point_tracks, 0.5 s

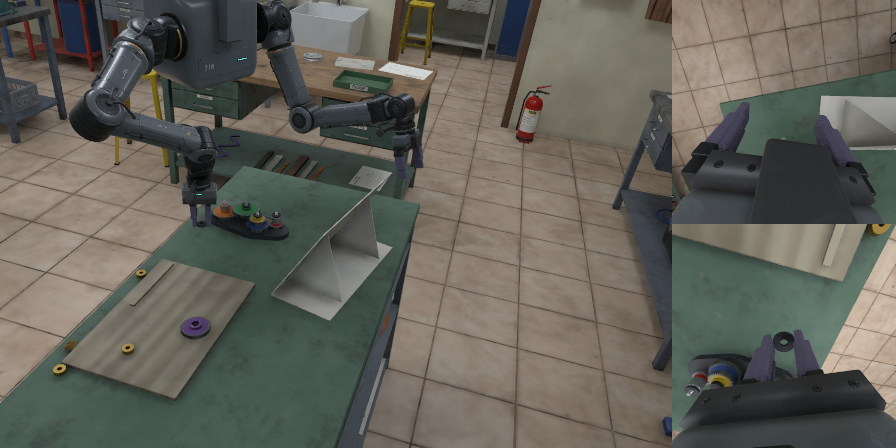R -402 -7 1661, -8 84 54, -99 0 -15, 29. L 245 -178 1812, 19 92 34, -61 39 -69, 94. Base. Camera 1031, 8 -84 -54
0: (198.4, 185.3, 1.597)
1: (208.9, 220.5, 1.665)
2: (192.2, 220.6, 1.658)
10: (404.5, 132.6, 1.771)
11: (400.8, 174.1, 1.773)
12: (418.8, 163.0, 1.852)
base: (0.000, 0.000, 0.000)

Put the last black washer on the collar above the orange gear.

0: (216.6, 165.3, 1.710)
1: (221.3, 199.0, 1.776)
2: (214.7, 198.9, 1.773)
10: (404.6, 132.4, 1.771)
11: (401.0, 174.0, 1.773)
12: (418.9, 162.9, 1.852)
